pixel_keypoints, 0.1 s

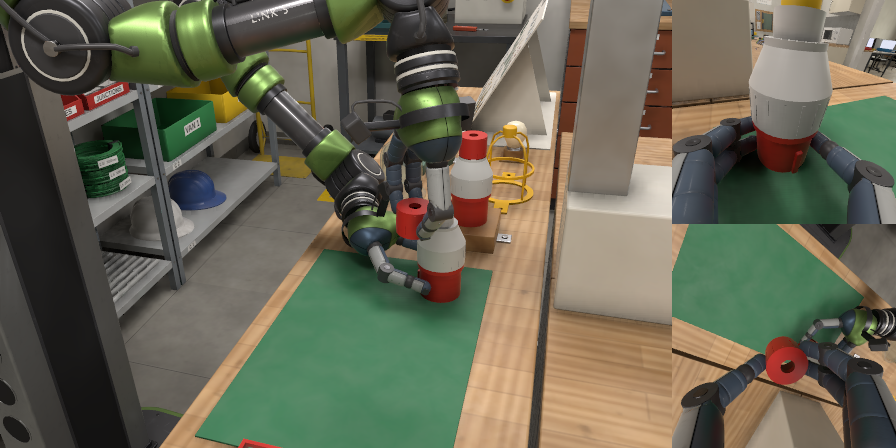R 88 -12 685, -2 78 63, -28 -61 74, 32, tips 0 -25 145, 12 24 146, -12 24 146. L 136 69 860, 70 52 -50, -70 36 -61, 49, tips 0 33 146, 12 -33 146, -12 -33 146. Camera 492, -5 -88 -46

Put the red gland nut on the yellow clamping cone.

R616309585608461583581441552t500512497i500491498m500490498 L535507500586586505610562495t500476493i500520495m500518496
